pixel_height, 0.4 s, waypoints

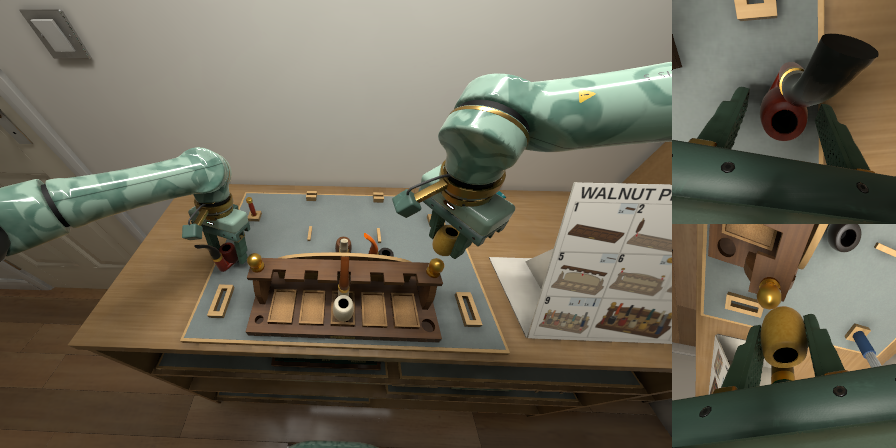R 184 319 258, 15 98 9, -50 0 86, 37. L -250 470 342, -6 98 -16, -94 0 34, 64. Base. Camera 506, 0 73 68, 100 0 0

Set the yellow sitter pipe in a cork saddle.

R429250187500448501490 L228252036 B500500500
